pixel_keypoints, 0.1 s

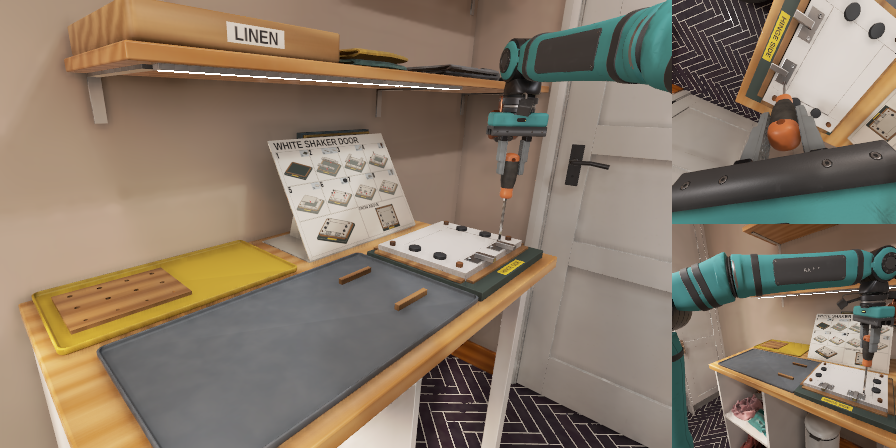R 389 -123 862, -1 95 30, -100 -3 7, 31. Base. Camera 352, 1 -95 -30

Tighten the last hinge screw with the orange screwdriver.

R679334501681420486661416515 B500500500
